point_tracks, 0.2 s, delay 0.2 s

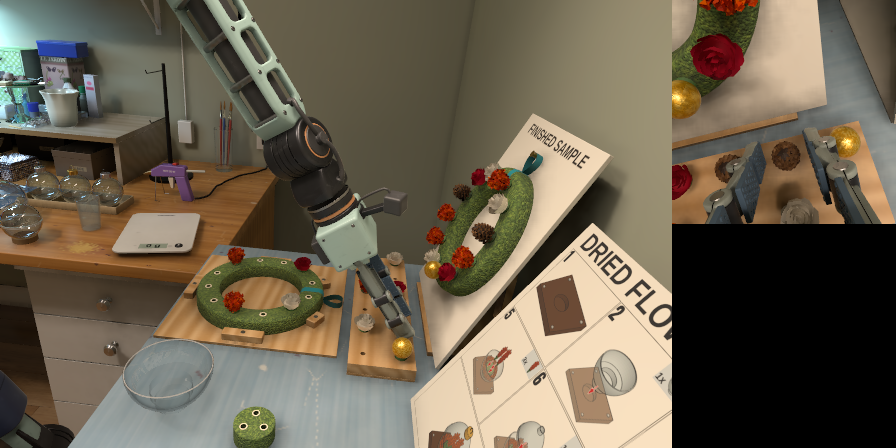R 92 133 662, 50 81 31, -7 40 -92, 40. Camera 410, 7 -91 -40
0: (358.5, 248.9, 0.624)
1: (397.0, 302.7, 0.689)
2: (399.5, 326.7, 0.634)

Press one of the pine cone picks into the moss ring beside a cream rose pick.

0: (357.9, 250.6, 0.625)
1: (396.4, 304.1, 0.690)
2: (399.0, 328.2, 0.636)
